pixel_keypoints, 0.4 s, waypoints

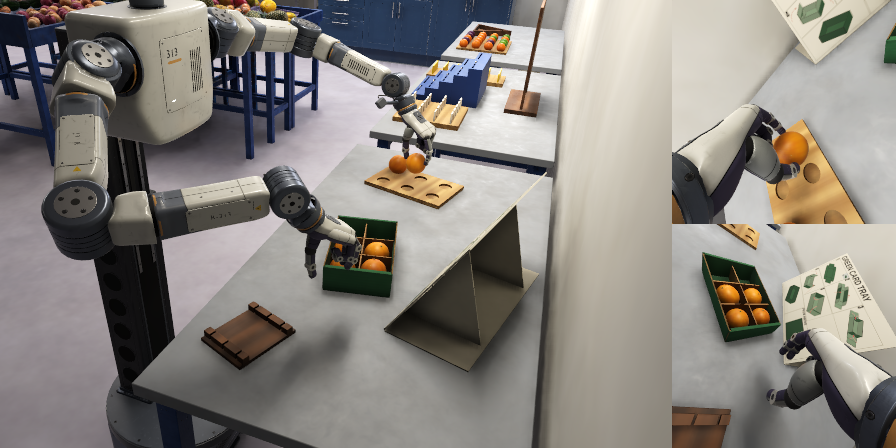R -13 84 1100, -4 87 50, 85 -23 47, 60, tips 15 9 124, 23 84 125, 6 84 125, -10 41 66, -22 39 60. L 240 -195 1650, -4 86 51, -78 -34 52, 33, tips 15 -14 124, 15 -79 125, 6 -44 63, -10 -42 56, -22 -42 51. Base. Camera 1624, 4 -87 -50

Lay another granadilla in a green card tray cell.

R495482500476569501509553499t500500500i500500500m500500500r500500500l501501500 L569372409558430411569437413t501487498i501513498m500500500r500500500l501501501 B500500500
